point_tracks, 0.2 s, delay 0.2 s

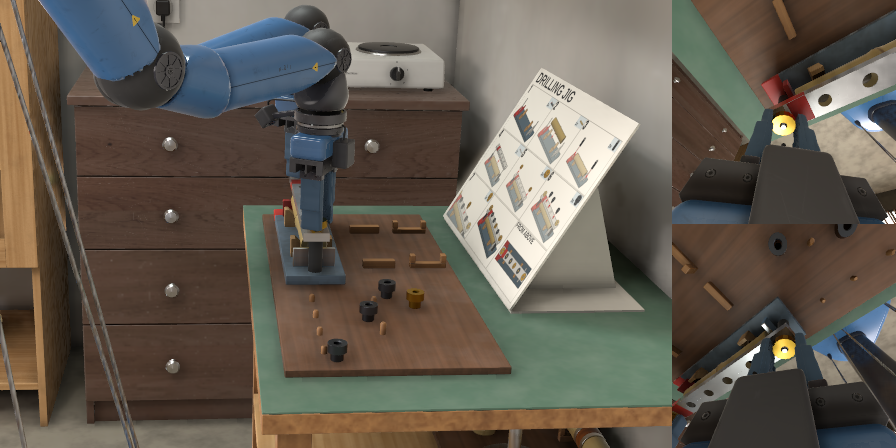R -26 -9 1484, -4 95 31, -36 27 -89, 29. L -56 -92 1739, -4 95 31, -54 24 -81, 29. Base. Camera 1295, 4 -95 -31
0: (319.0, 131.8, 1.447)
1: (322.7, 211.7, 1.506)
2: (309.6, 221.1, 1.462)
10: (302.9, 93.5, 1.702)
11: (292.2, 169.3, 1.719)
12: (309.1, 163.4, 1.759)
base: (0.000, 0.000, 0.000)

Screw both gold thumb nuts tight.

0: (317.6, 131.5, 1.448)
1: (328.4, 214.6, 1.493)
2: (302.2, 217.2, 1.477)
10: (303.2, 92.9, 1.703)
11: (289.2, 166.0, 1.736)
12: (312.7, 165.5, 1.745)
